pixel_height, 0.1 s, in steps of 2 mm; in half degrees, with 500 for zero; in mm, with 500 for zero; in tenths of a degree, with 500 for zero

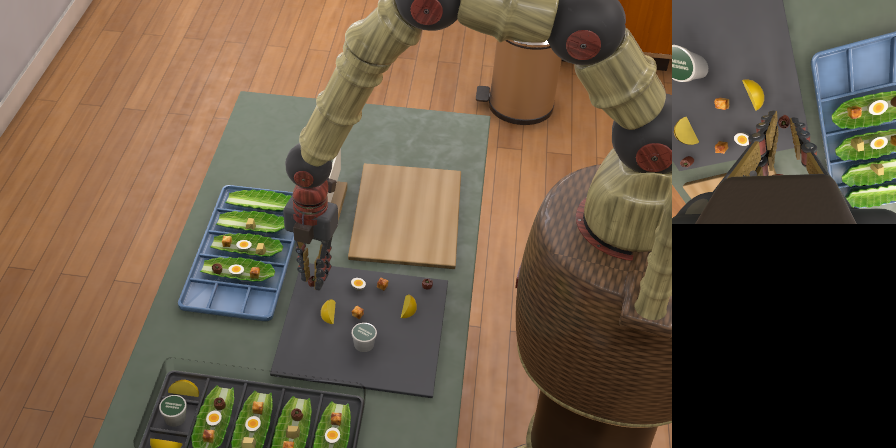R -54 1402 1339, 1 100 0, -93 1 36, 20. Base. Camera 2316, 0 69 73, 100 1 0

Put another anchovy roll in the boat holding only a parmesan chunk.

R308259472500515500499 B500500500
